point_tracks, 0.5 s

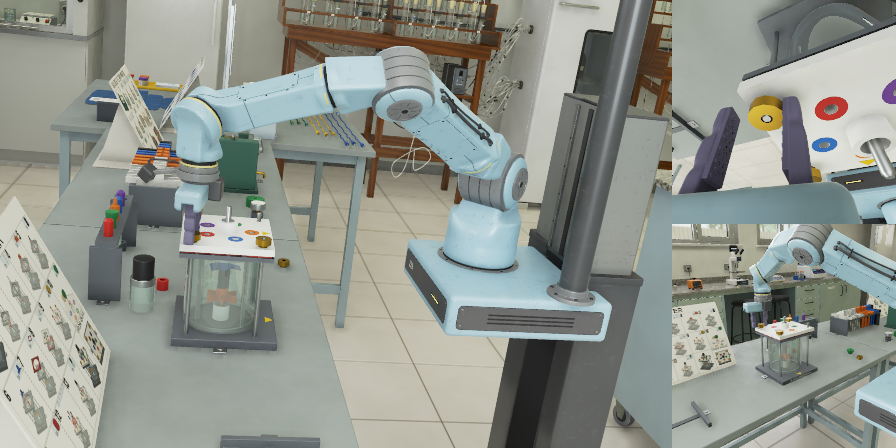R -242 10 1358, -12 95 29, 2 -29 96, 38. Base. Camera 1421, 12 -95 -29
0: (198.1, 160.1, 1.324)
1: (189.6, 233.7, 1.331)
2: (196.3, 223.7, 1.386)
base: (0.000, 0.000, 0.000)

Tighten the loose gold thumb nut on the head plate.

0: (192.9, 159.6, 1.326)
1: (194.7, 233.4, 1.337)
2: (181.9, 222.8, 1.383)
